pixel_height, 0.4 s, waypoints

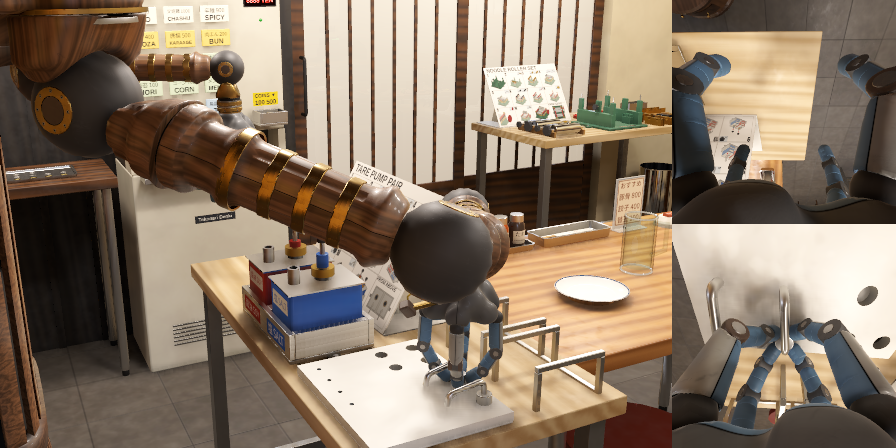R 197 622 1174, 0 100 0, 25 0 97, 19, tips 0 -19 177, 20 0 177, 0 20 177, -19 0 177. L -255 445 1819, 1 100 -1, -93 1 36, 176, tips 0 98 179, 97 0 179, 0 -98 179, -98 0 179. Base. Camera 639, -1 29 96, 100 2 0

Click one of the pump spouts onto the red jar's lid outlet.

R448318111503502502485t500513493i481500489m500481489r518500490 L234185194500500500501t500500500i500500500m501499500r500501500 B500500500
